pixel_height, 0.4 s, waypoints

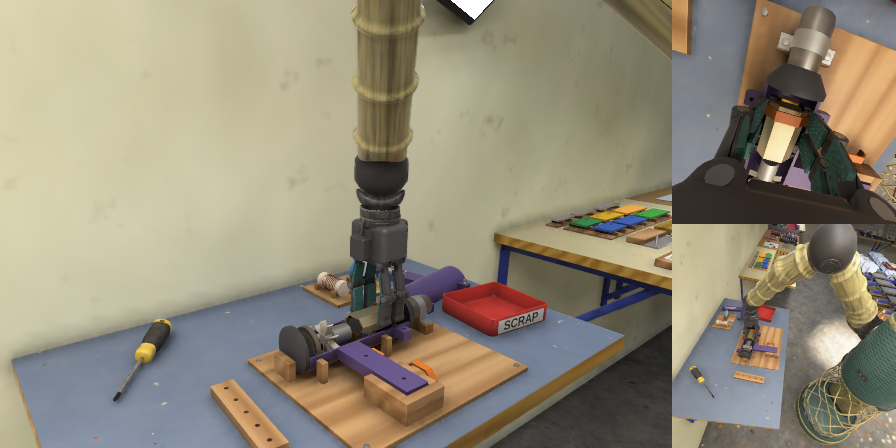R 72 349 794, 0 100 1, 63 0 -78, 53. Base. Camera 411, 0 25 97, 100 -1 0

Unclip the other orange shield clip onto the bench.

R376301071500500500491 B500500500
